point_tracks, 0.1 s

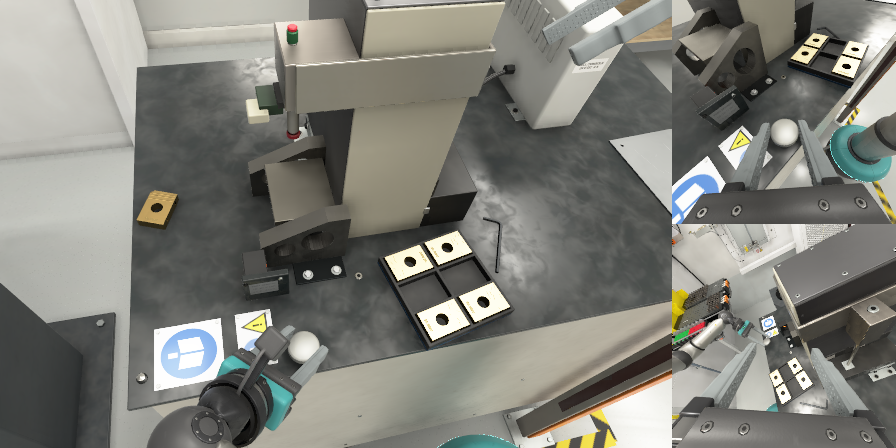R 230 -181 453, -82 44 38, 10 -54 84, 80. L -43 157 600, 35 -15 92, 86 45 -25, 41. Camera 623, 7 -57 -82
0: (705.6, -41.2, 0.407)
1: (586.9, 50.2, 0.411)
2: (553.7, 29.2, 0.495)
10: (254.6, 387.9, 0.489)
11: (321.6, 356.1, 0.592)
12: (282.7, 332.1, 0.607)

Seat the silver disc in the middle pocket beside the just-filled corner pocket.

0: (706.3, -41.2, 0.407)
1: (587.6, 50.2, 0.411)
2: (554.2, 29.2, 0.495)
10: (299.6, 368.6, 0.487)
11: (349.4, 332.5, 0.596)
12: (314.2, 316.5, 0.606)
